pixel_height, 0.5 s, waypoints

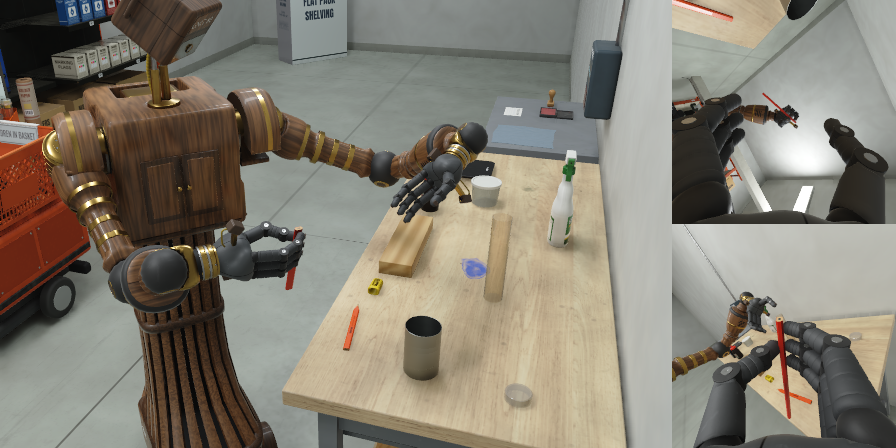R -80 555 1030, 91 0 42, 39 38 -84, 2, tips 0 -13 144, 23 8 146, 0 8 147, -23 8 147. L 173 585 1252, -58 38 -72, 52 -51 -69, 95, tips 0 57 145, 23 -56 147, 0 -56 147, -23 -56 147. Camera 883, 0 45 89, 100 1 0

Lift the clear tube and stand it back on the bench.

R283207387471494459498t500510496i500494498m500493497r500493498 L462186309500477542501t500500500i500500500m500500500r500499500
